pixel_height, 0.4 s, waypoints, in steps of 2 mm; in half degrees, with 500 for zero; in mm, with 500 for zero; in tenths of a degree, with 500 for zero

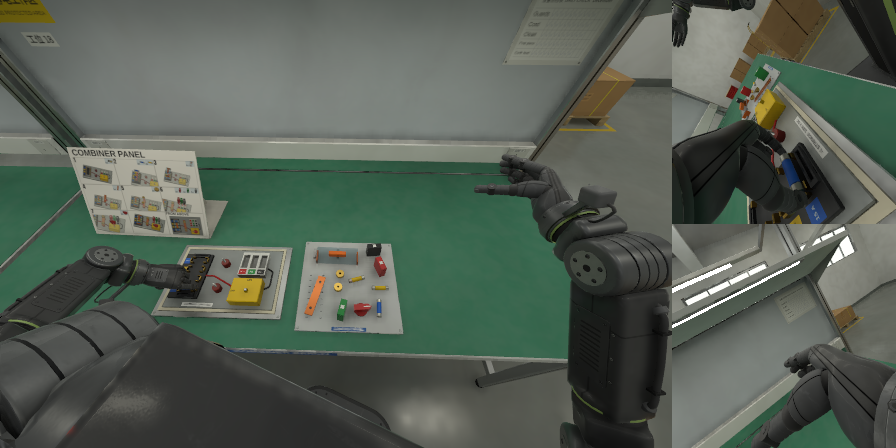R 280 268 336, -65 26 71, 72 -9 69, 81, tips 13 -10 103, 18 89 104, 3 90 105, -11 90 102, -24 88 86. L -438 654 302, 2 97 24, -100 1 3, 33, tips 12 -7 105, 12 -67 105, 5 -38 53, -9 -36 47, -18 -35 42. Base. Camera 1550, 0 77 64, 100 0 0

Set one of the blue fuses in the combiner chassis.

R494173641500500500500 L183285451500500499505t501504500i500496500m500500501r500500500l500500500 B500500500
